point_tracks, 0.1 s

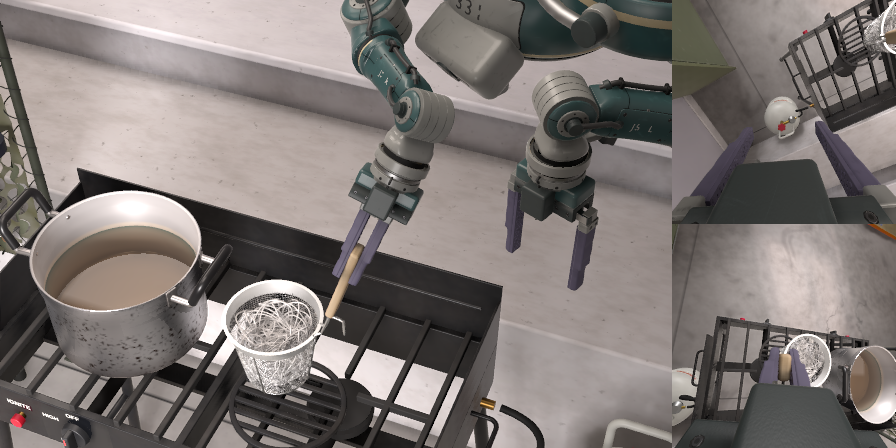R 16 60 1433, -40 83 39, -88 -46 9, 11. L 246 42 1324, 3 72 69, -71 -47 53, 80. Camera 1375, -3 -72 -69
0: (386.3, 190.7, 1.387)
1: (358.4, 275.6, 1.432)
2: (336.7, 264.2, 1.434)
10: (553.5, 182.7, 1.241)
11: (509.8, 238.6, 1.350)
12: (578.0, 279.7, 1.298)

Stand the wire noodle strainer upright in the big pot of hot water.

0: (387.4, 181.0, 1.375)
1: (354.3, 264.3, 1.421)
2: (340.4, 256.9, 1.422)
10: (555.1, 171.1, 1.230)
11: (510.9, 228.4, 1.339)
12: (579.8, 269.5, 1.286)
